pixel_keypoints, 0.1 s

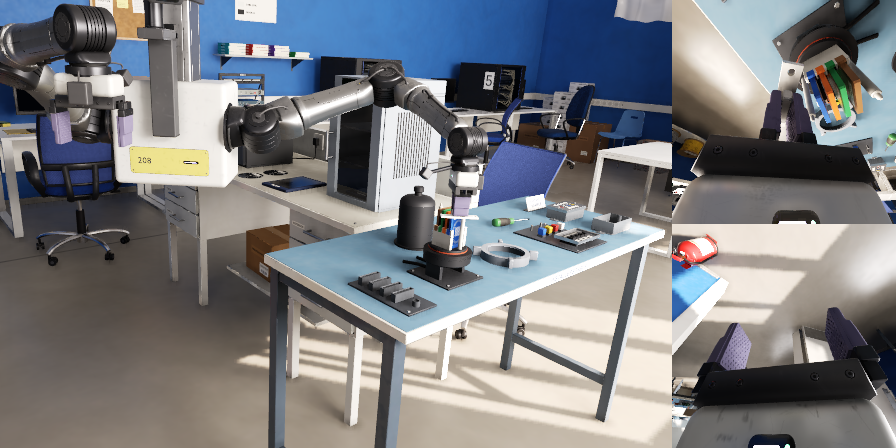R -411 -148 930, -5 95 30, 100 5 0, 94. L 313 -35 1384, -4 96 29, 2 -29 96, 11. Base. Camera 575, 5 -95 -30

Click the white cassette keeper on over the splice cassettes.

R253260500 L625389514621457510619459518 B500500500
